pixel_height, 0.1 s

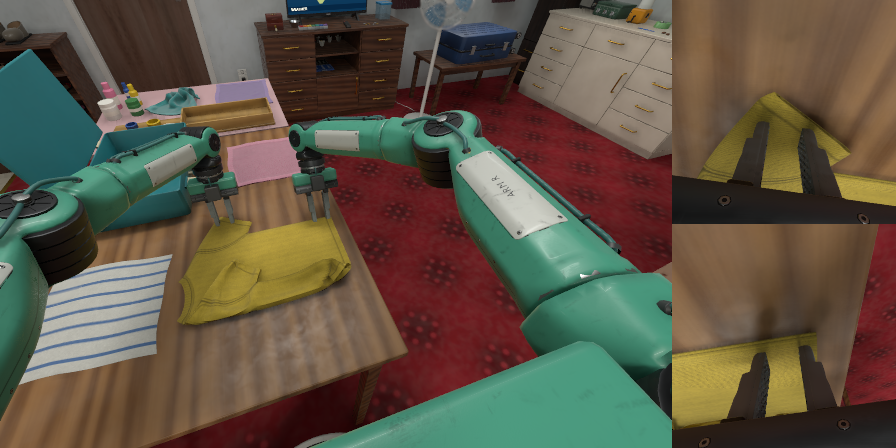R -41 547 561, 15 88 -46, 95 0 31, 26. L -300 549 547, 7 97 -24, 95 0 31, 26. Base. Head -18 46. Camera 570, 0 72 69, 100 0 0

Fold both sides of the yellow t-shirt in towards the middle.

R320215021 L224219020 B500500500
